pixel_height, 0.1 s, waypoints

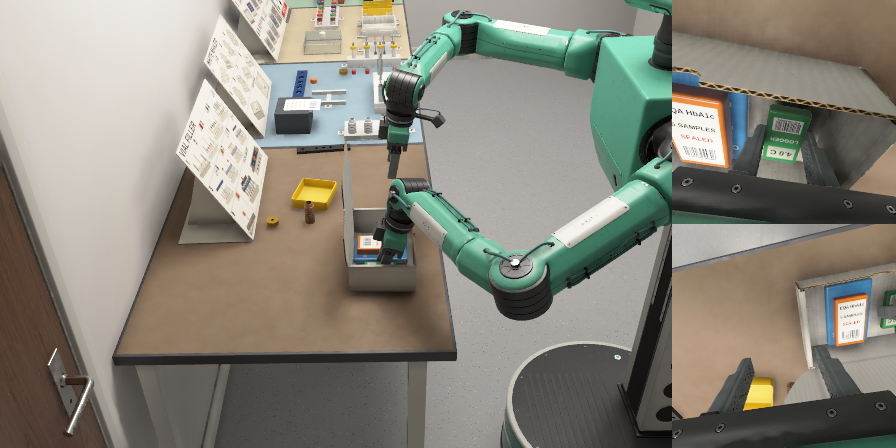R 93 899 1506, -14 99 1, -6 1 -100, 68. L 54 1043 1296, -31 95 2, -6 0 -100, 39. Base. Camera 1075, -3 58 82, 100 5 0

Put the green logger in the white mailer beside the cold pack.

R391164176500500500500 L379268022500500500511 B500500500
